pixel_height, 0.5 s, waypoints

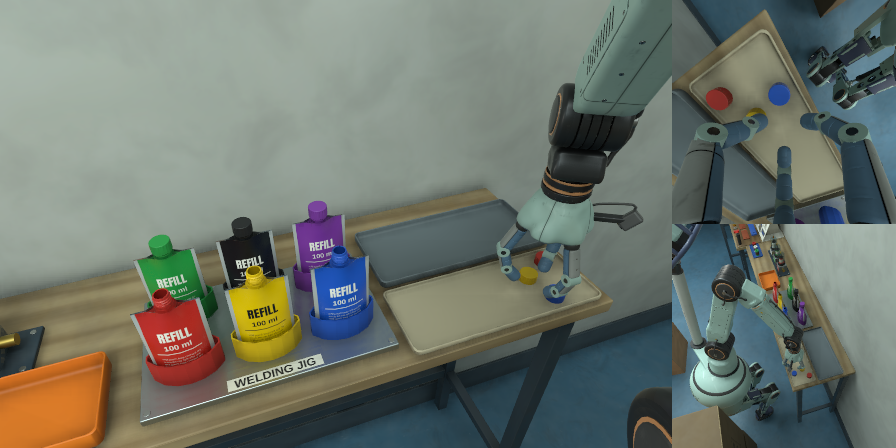R 282 471 475, -1 100 0, -68 -1 -73, 43, tips 0 -30 147, 26 15 147, -26 15 146. Camera 523, -3 61 79, 100 4 0

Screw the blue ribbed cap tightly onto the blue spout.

R560277045500507499499i500500500m500500500
